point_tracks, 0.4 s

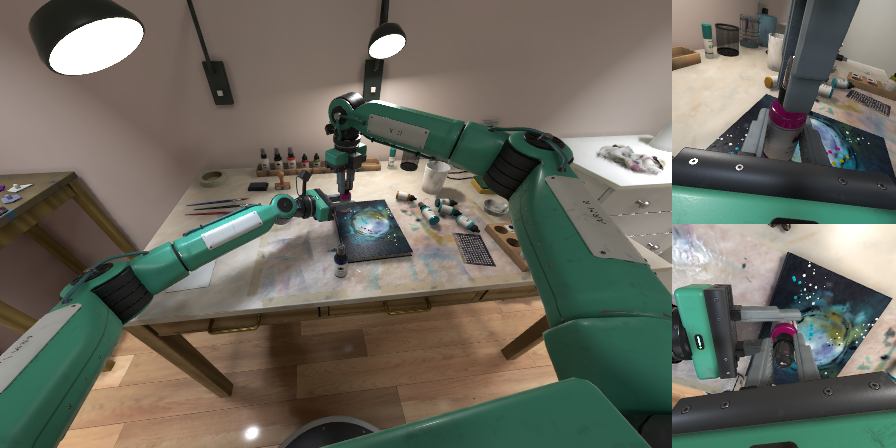R 28 -109 666, 0 75 66, 77 -43 48, 22. L 36 -73 701, 87 -17 45, 46 57 -68, 32. Base. Camera 497, 0 -75 -66
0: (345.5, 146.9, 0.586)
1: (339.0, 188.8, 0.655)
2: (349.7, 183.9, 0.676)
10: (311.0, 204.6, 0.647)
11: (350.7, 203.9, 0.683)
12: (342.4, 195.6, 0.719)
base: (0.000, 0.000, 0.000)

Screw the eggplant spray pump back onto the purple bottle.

0: (345.6, 147.0, 0.587)
1: (341.6, 187.6, 0.661)
2: (346.7, 185.2, 0.671)
10: (311.3, 204.6, 0.646)
11: (350.2, 203.0, 0.686)
12: (343.5, 196.3, 0.715)
